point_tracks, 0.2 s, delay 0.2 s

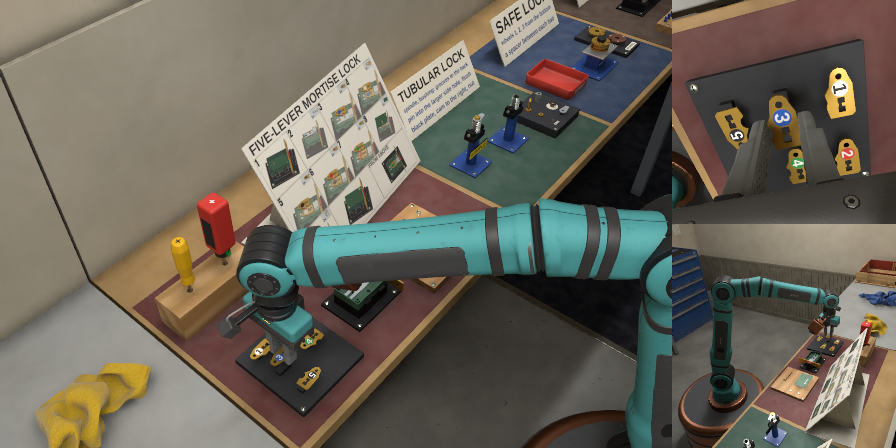R -88 212 1141, 3 71 71, -75 -45 48, 24. Base. Camera 1014, -3 -71 -70
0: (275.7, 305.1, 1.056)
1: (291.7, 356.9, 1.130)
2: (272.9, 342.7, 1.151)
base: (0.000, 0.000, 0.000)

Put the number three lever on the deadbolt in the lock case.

0: (304.2, 270.7, 1.078)
1: (316.8, 322.9, 1.153)
2: (300.4, 311.4, 1.171)
